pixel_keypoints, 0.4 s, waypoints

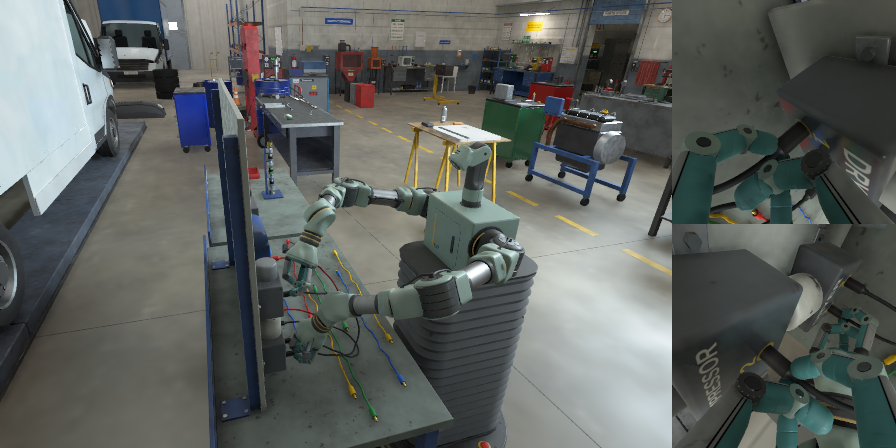R -135 195 1156, -37 92 -13, 89 39 25, 22, tips 0 28 103, 9 10 136, -11 10 136. L -130 382 1211, -56 68 47, -78 -25 -57, 21, tips 0 -29 103, 10 -9 135, -10 -9 135. Base. Camera 973, 1 -91 -42

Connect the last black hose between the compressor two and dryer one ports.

R472546503450601504460607502t500500500i481487484m520487484 L481659508455691509464693505t500500500i481513484m520513484 B501500499
